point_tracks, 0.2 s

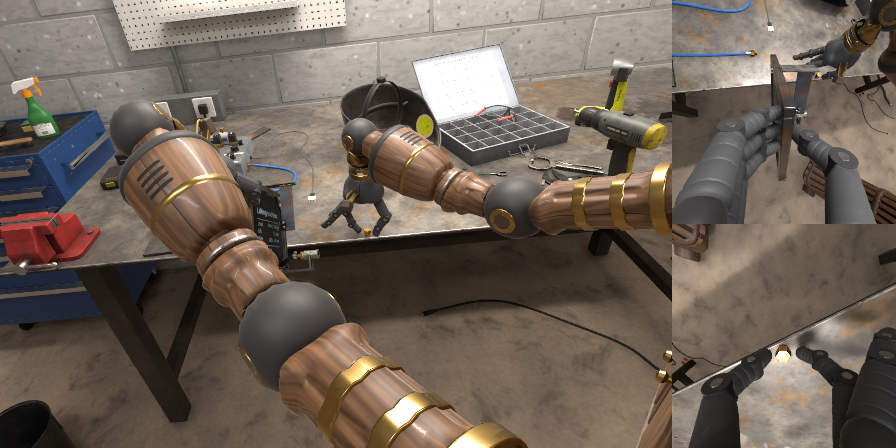R 74 10 973, 11 81 57, -92 -14 37, 27, tips 0 -23 145, 23 100 132, 0 21 147, -23 100 132. L -162 -43 727, 38 34 86, 93 -11 -36, 7, tips 0 15 145, 23 -7 147, 0 -10 146, -23 -9 146. Camera 596, -10 -81 -57
0: (362.4, 183.7, 0.904)
1: (375.2, 228.8, 0.964)
2: (356.6, 225.9, 0.981)
3: (0.000, -0.023, 0.145)
4: (0.023, 0.100, 0.132)
5: (0.000, 0.021, 0.147)
6: (-0.023, 0.100, 0.132)
10: (199.9, 169.0, 0.624)
11: (250.9, 198.2, 0.723)
12: (238.1, 200.2, 0.732)
13: (0.000, 0.015, 0.145)
14: (0.023, -0.007, 0.147)
15: (0.000, -0.010, 0.146)
16: (-0.023, -0.009, 0.146)

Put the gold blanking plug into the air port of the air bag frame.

0: (362.9, 183.7, 0.904)
1: (375.5, 228.7, 0.964)
2: (356.9, 225.8, 0.981)
4: (0.023, 0.104, 0.128)
5: (0.000, 0.022, 0.146)
6: (-0.023, 0.104, 0.128)
10: (199.4, 168.3, 0.622)
11: (249.1, 197.4, 0.722)
12: (239.6, 198.8, 0.730)
13: (0.000, -0.009, 0.132)
14: (0.023, 0.008, 0.138)
15: (0.000, 0.004, 0.140)
16: (-0.023, 0.002, 0.142)
